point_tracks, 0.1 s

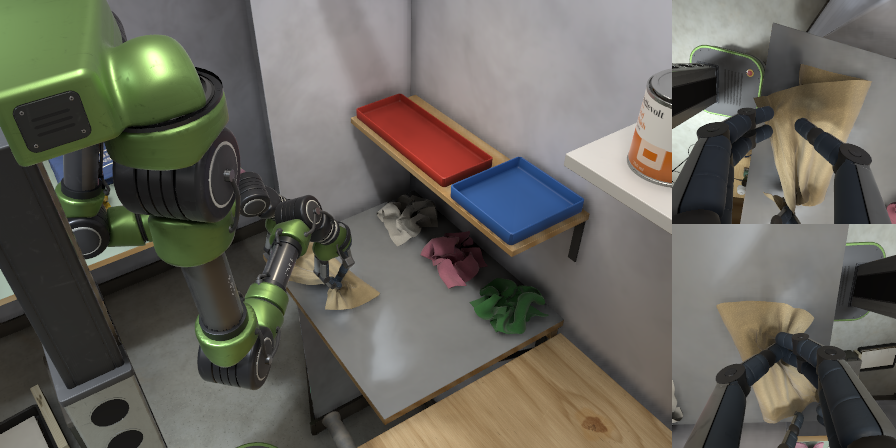R -1 128 1452, 6 77 64, -83 39 -39, 0, tips 0 -4 145, 12 0 146, -12 4 147. L -112 75 1552, 8 76 64, 79 -44 43, 23, tips 0 21 146, 12 -19 146, -12 -19 146. Base. Camera 1997, -7 -76 -64
0: (331.1, 239.6, 1.375)
1: (338.2, 277.6, 1.456)
2: (330.8, 281.3, 1.448)
3: (0.000, -0.004, 0.145)
4: (0.012, 0.000, 0.146)
5: (-0.012, 0.004, 0.147)
10: (282.2, 216.1, 1.474)
11: (295.8, 250.1, 1.561)
12: (281.3, 258.4, 1.543)
13: (0.000, 0.021, 0.146)
14: (0.012, -0.019, 0.146)
15: (-0.012, -0.019, 0.146)
base: (0.000, 0.000, 0.000)

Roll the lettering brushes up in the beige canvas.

0: (331.2, 239.6, 1.375)
1: (338.3, 277.5, 1.456)
2: (330.9, 281.3, 1.448)
3: (0.000, 0.017, 0.133)
4: (0.012, -0.015, 0.138)
5: (-0.012, -0.016, 0.138)
10: (280.3, 224.1, 1.479)
11: (294.3, 257.4, 1.566)
12: (279.9, 266.1, 1.547)
13: (0.000, 0.021, 0.145)
14: (0.012, -0.020, 0.146)
15: (-0.012, -0.020, 0.146)
